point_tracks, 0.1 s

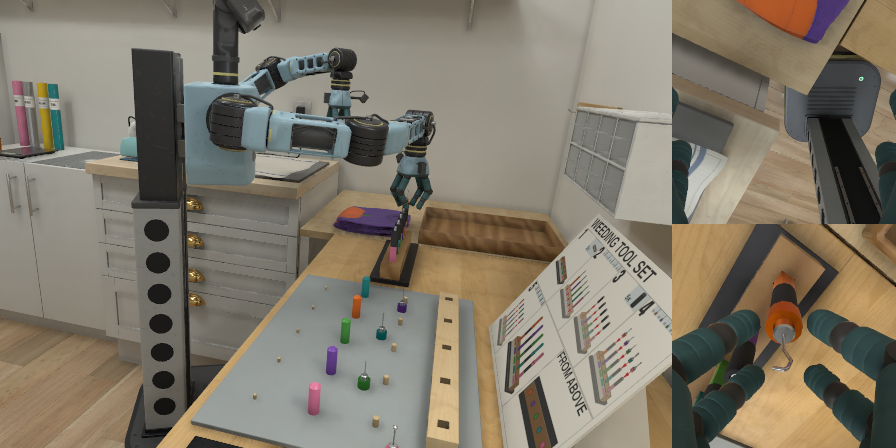R 206 -58 1325, -6 95 29, 93 -5 37, 25, tips 19 -21 131, 19 20 131, -19 20 131, -19 -20 131. L 4 -285 1493, -7 95 29, 21 30 -93, 112, tips 19 66 131, 19 -66 131, -19 -66 131, -19 66 131. Base. Camera 466, 6 -95 -29
0: (413.4, 159.5, 1.290)
1: (401.5, 202.4, 1.317)
2: (415.5, 201.9, 1.333)
3: (0.019, -0.021, 0.131)
4: (0.019, 0.020, 0.131)
5: (-0.019, 0.020, 0.131)
6: (-0.019, -0.020, 0.131)
10: (339.0, 93.4, 1.458)
11: (340.9, 135.4, 1.432)
12: (332.2, 130.3, 1.554)
13: (0.019, 0.066, 0.131)
14: (0.019, -0.066, 0.131)
15: (-0.019, -0.066, 0.131)
16: (-0.019, 0.066, 0.131)
base: (0.000, 0.000, 0.000)

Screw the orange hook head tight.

0: (415.9, 159.6, 1.296)
1: (408.1, 203.1, 1.316)
2: (414.1, 200.8, 1.347)
3: (0.019, -0.017, 0.131)
4: (0.019, 0.015, 0.131)
5: (-0.019, 0.016, 0.131)
6: (-0.019, -0.015, 0.131)
